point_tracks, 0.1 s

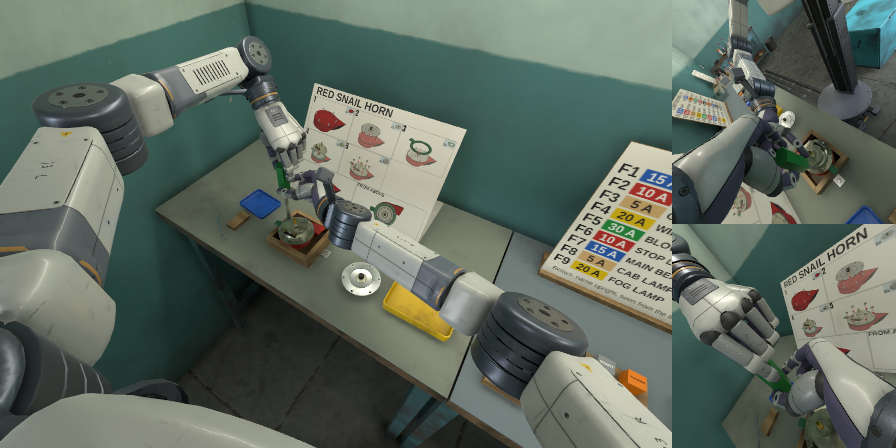R -115 -89 729, -89 -4 46, 36 -69 63, 11, tips 15 28 124, 16 64 125, 7 44 63, -10 42 56, -22 42 51. L -117 -117 698, 1 67 74, -61 -58 53, 24, tips 15 -20 124, 15 -74 125, 7 -43 74, -10 -40 66, -22 -39 60. Base. Head 24 48. Camera 647, 0 -67 -74
0: (331.1, 184.0, 0.674)
1: (282.1, 188.9, 0.719)
2: (288.2, 180.6, 0.739)
3: (0.015, 0.028, 0.124)
4: (0.016, 0.064, 0.125)
5: (0.007, 0.044, 0.063)
6: (-0.010, 0.042, 0.056)
7: (-0.022, 0.042, 0.051)
10: (273.4, 120.5, 0.609)
11: (276.9, 165.1, 0.710)
12: (287.2, 174.8, 0.686)
13: (0.015, -0.020, 0.124)
14: (0.015, -0.074, 0.125)
15: (0.007, -0.043, 0.074)
16: (-0.010, -0.040, 0.066)
17: (-0.022, -0.039, 0.060)
base: (0.000, 0.000, 0.000)
head: (0.420, 0.838)

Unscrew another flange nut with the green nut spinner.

0: (330.6, 184.1, 0.674)
1: (282.7, 187.5, 0.723)
2: (286.7, 182.1, 0.735)
3: (0.016, 0.040, 0.121)
4: (0.017, 0.053, 0.123)
6: (-0.011, 0.042, 0.056)
7: (-0.021, 0.041, 0.052)
10: (272.7, 120.8, 0.609)
11: (276.0, 165.4, 0.710)
12: (286.1, 175.2, 0.686)
17: (-0.021, -0.039, 0.059)
head: (0.418, 0.837)
